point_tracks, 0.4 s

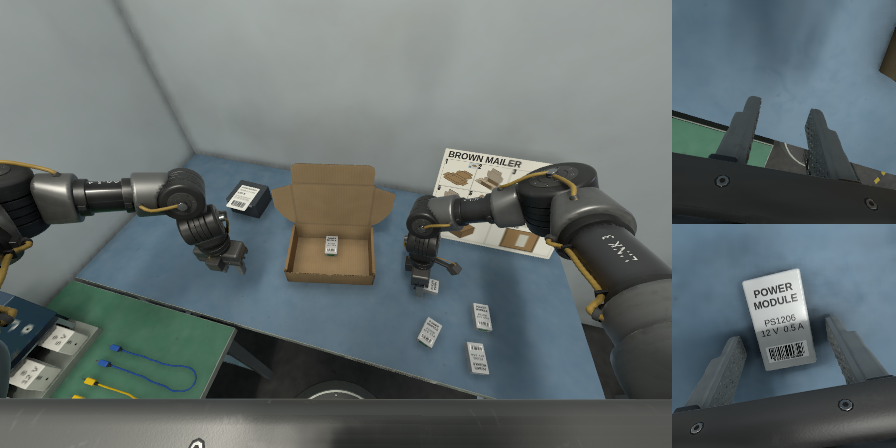R 265 180 792, 21 66 72, -31 75 -59, 70. L -282 124 702, 0 59 81, 99 11 -8, 40. Base. Head 0 52. Camera 752, 0 -62 -79
0: (421.3, 259.7, 0.705)
1: (421.6, 268.5, 0.818)
2: (418.3, 294.1, 0.765)
10: (216.5, 245.3, 0.605)
11: (243.3, 269.3, 0.700)
12: (222.5, 266.6, 0.704)
base: (0.000, 0.000, 0.000)
head: (0.001, 0.907)

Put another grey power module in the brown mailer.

0: (421.4, 259.5, 0.704)
1: (421.5, 270.2, 0.814)
2: (418.7, 291.9, 0.769)
10: (216.4, 245.2, 0.605)
11: (243.3, 269.2, 0.700)
12: (222.4, 266.5, 0.705)
